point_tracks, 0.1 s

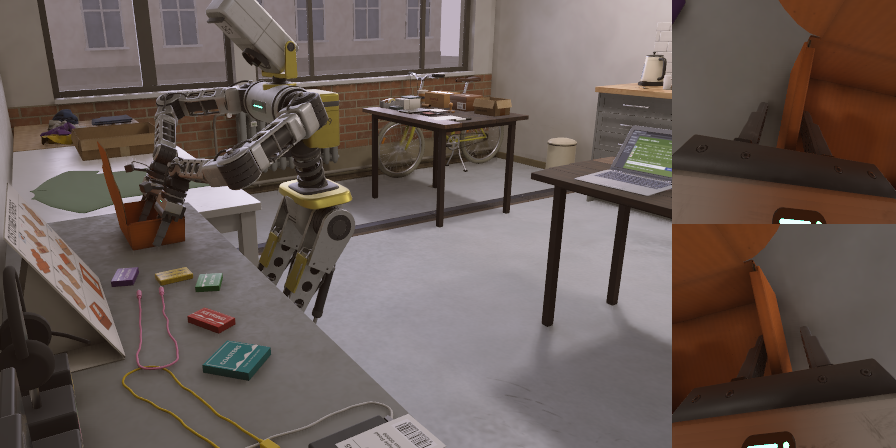R -610 -21 1838, -38 92 8, -45 -26 85, 45. L -503 42 1641, -38 92 7, -45 -25 86, 45. Base. Camera 563, -2 -95 -31
0: (153.8, 180.7, 1.829)
1: (141.8, 218.9, 1.811)
2: (138.3, 213.7, 1.866)
10: (170.3, 198.3, 1.632)
11: (152.8, 234.9, 1.669)
12: (157.2, 241.3, 1.613)
base: (0.000, 0.000, 0.000)

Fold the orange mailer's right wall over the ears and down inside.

0: (153.5, 178.6, 1.826)
1: (140.9, 216.7, 1.806)
2: (137.4, 211.6, 1.862)
10: (170.1, 196.2, 1.630)
11: (151.7, 232.5, 1.666)
12: (156.1, 239.0, 1.611)
